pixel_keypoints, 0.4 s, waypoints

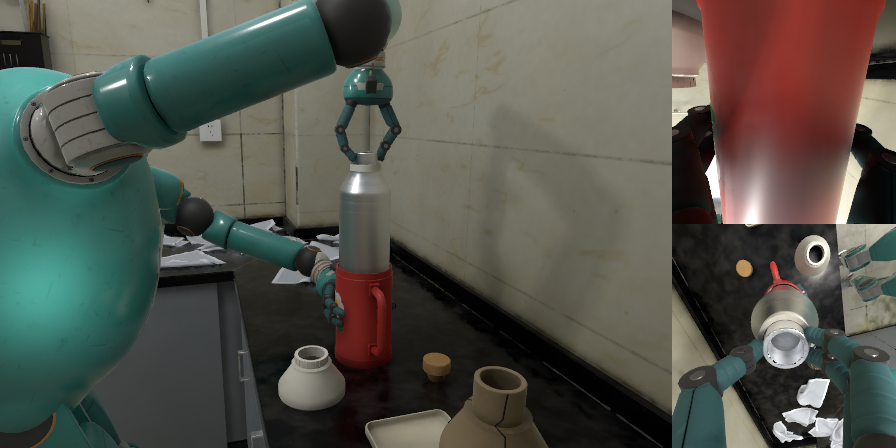R 57 -132 863, -1 98 21, -100 0 -5, 35, tips 0 -26 145, 12 26 146, -12 26 146. L 57 171 930, 50 35 -79, 86 -12 50, 103, tips 0 60 146, 12 -60 147, -12 -59 147. Base. Camera 471, 0 -97 -22

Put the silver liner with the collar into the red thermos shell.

R530376526538472525518471526t500516495i500486496m500487496 L497586500549618496504635504t500464499i500530500m500530500 B500500500
